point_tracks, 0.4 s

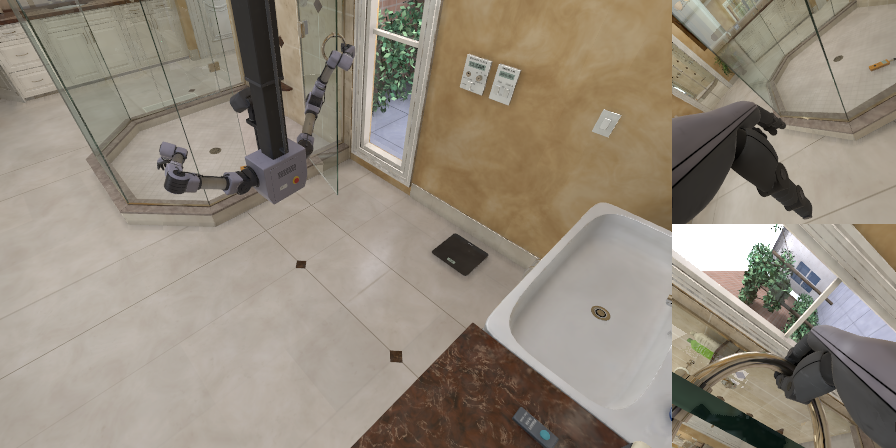R 38 -1074 2163, -54 -59 61, 84 -38 38, 0, tips 16 47 121, 21 54 126, 5 47 124, -11 47 122, -29 49 110. L -934 -304 2049, 1 71 70, 70 49 -51, 96, tips 15 12 123, 26 -105 124, 5 -106 125, -16 -106 122, -40 -102 103. Base. Camera 2004, -1 -71 -70
0: (352.5, 51.4, 2.090)
1: (339.9, 45.9, 2.159)
2: (342.7, 45.2, 2.167)
3: (0.016, 0.047, 0.121)
4: (0.021, 0.054, 0.126)
5: (0.005, 0.047, 0.124)
6: (-0.011, 0.047, 0.122)
7: (-0.029, 0.049, 0.110)
10: (164.9, 152.2, 1.965)
11: (176.9, 174.3, 2.019)
12: (167.4, 165.9, 2.079)
13: (0.015, 0.012, 0.123)
14: (0.026, -0.105, 0.124)
15: (0.005, -0.106, 0.125)
16: (-0.016, -0.106, 0.122)
17: (-0.040, -0.102, 0.103)
base: (0.000, 0.000, 0.000)

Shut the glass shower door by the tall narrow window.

0: (333.3, 55.1, 2.048)
1: (323.0, 49.0, 2.123)
2: (326.1, 48.4, 2.129)
3: (0.020, 0.073, 0.105)
4: (0.019, 0.028, 0.112)
5: (0.005, 0.038, 0.118)
7: (-0.028, 0.045, 0.108)
10: (164.7, 152.3, 1.964)
11: (176.6, 174.5, 2.018)
12: (167.1, 166.0, 2.077)
